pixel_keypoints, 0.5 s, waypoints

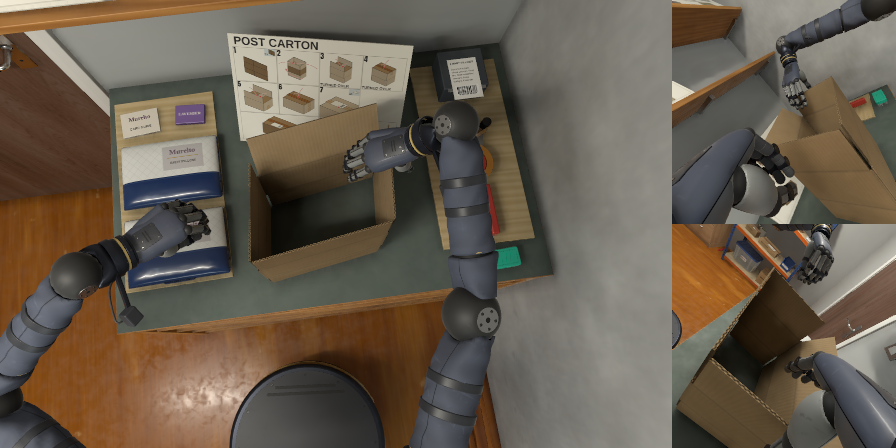R 87 -104 963, -1 15 99, -99 12 -3, 96, tips 15 -12 123, 21 106 124, 4 106 125, -13 106 121, -27 101 104. L -254 17 906, 32 -4 95, -72 64 28, 5, tips 15 -37 124, 21 -57 125, 4 -57 125, -12 -57 122, -28 -60 109. Base. Camera 2034, 0 -23 -97

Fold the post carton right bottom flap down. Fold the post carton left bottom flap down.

R546395499568415499511426499t500500500i500500500m499500500r500500500l499503498 L321517501358519501369503500t499500500i500500500m500500500r500500500 B500500500
